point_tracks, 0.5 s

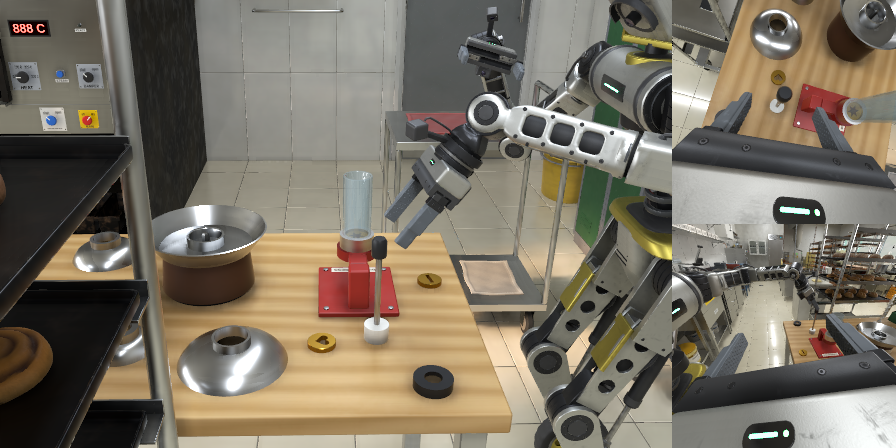R 329 -331 1375, -12 47 -88, -96 -28 -2, 110. L 95 2 990, -60 75 28, -9 -41 91, 85. Camera 607, 0 -91 -41
0: (486.8, 52.1, 1.480)
1: (521.1, 74.5, 1.376)
2: (462.0, 57.0, 1.374)
10: (449.6, 163.1, 0.956)
11: (392.1, 210.8, 1.037)
12: (404.6, 239.5, 0.942)

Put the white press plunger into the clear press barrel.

0: (486.8, 52.1, 1.480)
1: (521.1, 74.4, 1.376)
2: (462.1, 56.9, 1.374)
10: (432.0, 179.8, 0.965)
11: (376.9, 227.9, 1.039)
12: (386.6, 253.5, 0.957)
